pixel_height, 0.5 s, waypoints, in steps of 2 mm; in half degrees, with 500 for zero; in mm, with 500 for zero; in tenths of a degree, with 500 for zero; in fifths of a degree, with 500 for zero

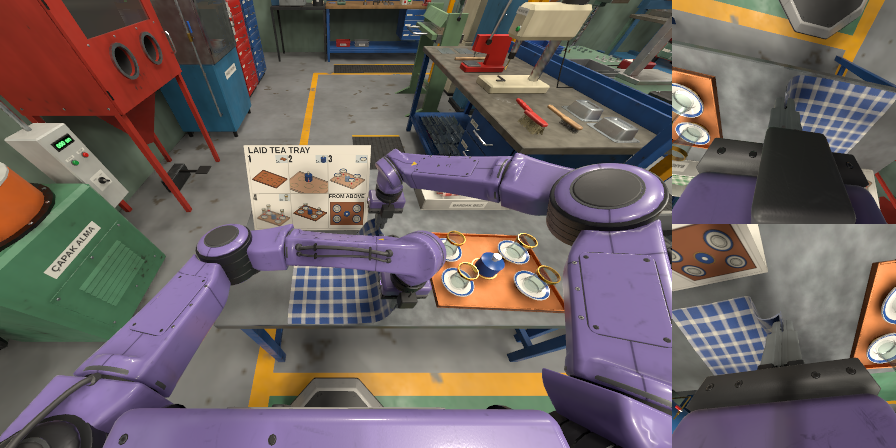R 137 536 453, -1 100 3, 100 1 1, 3. L 142 536 206, 1 100 1, -100 1 -1, 2. Base. Head 0 50. Camera 1463, 0 77 64, 100 0 0

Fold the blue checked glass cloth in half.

R352217475504500502502 L358296475499500501498 B500500500
